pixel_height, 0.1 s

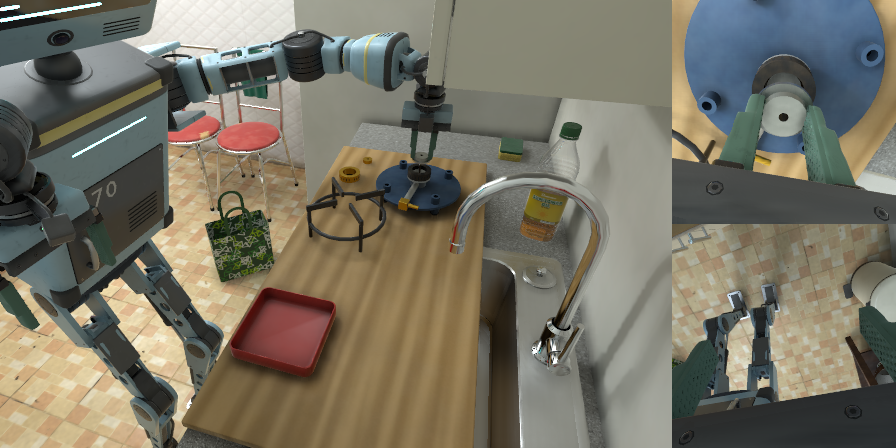R -353 404 395, 0 100 0, -41 0 -91, 110. L 201 520 943, -1 100 2, 98 1 -21, 31. Base. Camera 669, -1 62 79, 100 2 0

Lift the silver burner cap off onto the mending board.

R069285265 L422150163500500500469
